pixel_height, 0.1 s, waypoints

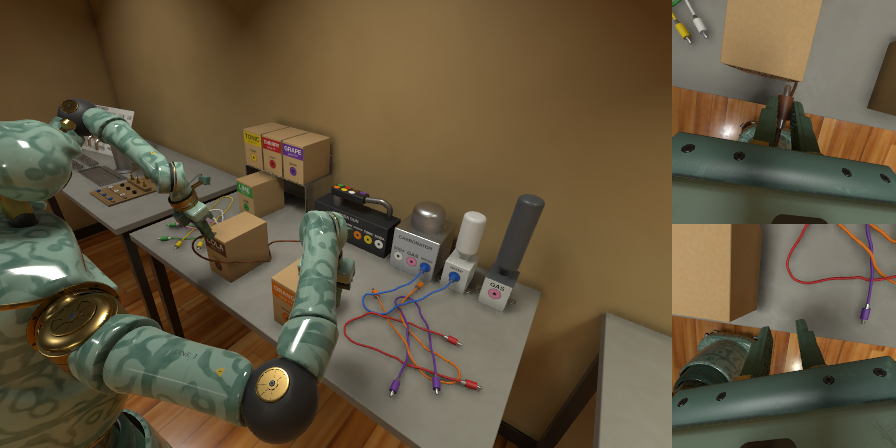R 7 528 564, 8 97 24, 96 -1 -28, 29. L -351 530 807, 20 94 27, 80 0 -60, 16. Base. Camera 732, 2 51 86, 100 -4 0

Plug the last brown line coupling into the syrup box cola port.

R329295202501501501500 L207233202500501501484 B476523500
